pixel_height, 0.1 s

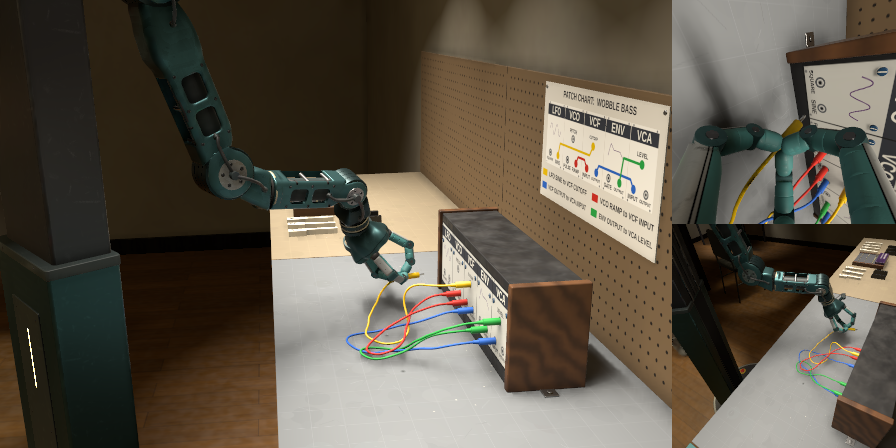R 137 519 1429, 71 71 1, 57 -56 -60, 2, tips 0 -11 136, 5 3 133, -10 6 136. Base. Camera 576, -1 27 96, 100 2 0

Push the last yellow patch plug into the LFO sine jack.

R419276057507518505498t500506497i497498498m507496495 B500500500
